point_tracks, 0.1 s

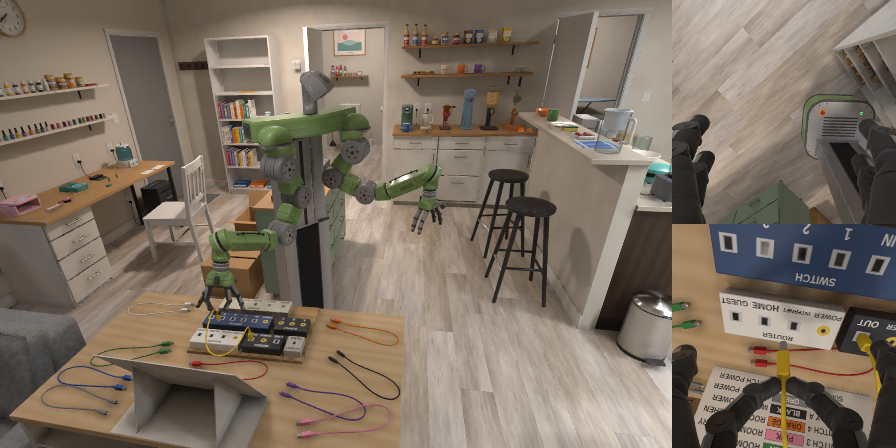R -424 309 1342, -8 98 15, 100 8 2, 126, tips 18 -83 143, 18 82 143, -18 8 145, -18 -10 146. L 421 8 1710, 4 90 43, -79 29 -54, 126, tips 18 74 147, 18 -74 147, -18 -74 147, -18 74 147. Base. Camera 1775, -4 -90 -43
0: (219.4, 276.3, 1.324)
1: (198.0, 306.6, 1.341)
2: (238.4, 309.7, 1.344)
3: (0.018, -0.083, 0.143)
4: (0.018, 0.082, 0.143)
5: (-0.018, 0.008, 0.145)
6: (-0.018, -0.010, 0.146)
10: (427.9, 200.6, 1.659)
11: (415.4, 229.4, 1.671)
12: (436.2, 220.3, 1.750)
13: (0.018, 0.074, 0.147)
14: (0.018, -0.074, 0.147)
15: (-0.018, -0.074, 0.147)
16: (-0.018, 0.074, 0.147)
base: (0.000, 0.000, 0.000)

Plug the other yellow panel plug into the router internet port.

0: (221.8, 276.3, 1.347)
1: (200.4, 307.8, 1.351)
2: (238.9, 311.1, 1.336)
4: (0.018, 0.083, 0.143)
5: (-0.018, -0.006, 0.138)
6: (-0.018, 0.008, 0.137)
10: (427.9, 200.6, 1.659)
11: (415.4, 229.4, 1.671)
12: (436.2, 220.2, 1.750)
